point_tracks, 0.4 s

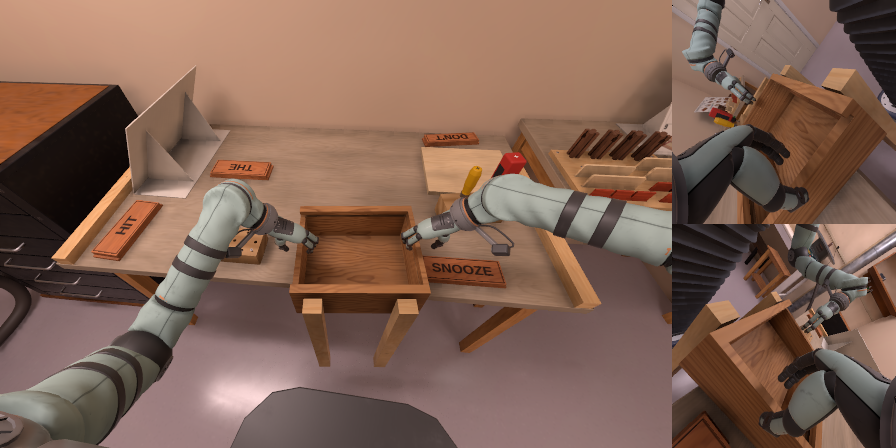R 197 49 602, 2 48 88, -100 -2 3, 42, tips 13 12 104, 18 66 105, 4 67 105. L -91 58 624, 2 48 88, -100 -1 3, 41, tips 13 -12 104, 18 -66 105, 3 -66 105. Base. Head 8 44. Camera 1367, -2 -62 -78
0: (438.1, 218.3, 0.497)
1: (434.8, 244.6, 0.601)
2: (407.5, 244.1, 0.603)
3: (0.013, 0.012, 0.104)
4: (0.018, 0.066, 0.105)
5: (0.004, 0.067, 0.105)
10: (287.7, 223.5, 0.519)
11: (283.7, 247.3, 0.625)
12: (309.4, 247.7, 0.623)
13: (0.013, -0.012, 0.104)
14: (0.018, -0.066, 0.105)
15: (0.003, -0.066, 0.105)
base: (0.000, 0.000, 0.000)
head: (0.136, 0.775)

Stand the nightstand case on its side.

0: (437.2, 216.0, 0.498)
1: (434.3, 242.1, 0.603)
2: (406.8, 242.2, 0.605)
10: (287.5, 222.9, 0.520)
11: (283.5, 246.8, 0.626)
12: (309.2, 247.1, 0.624)
14: (0.017, -0.066, 0.105)
15: (0.003, -0.066, 0.106)
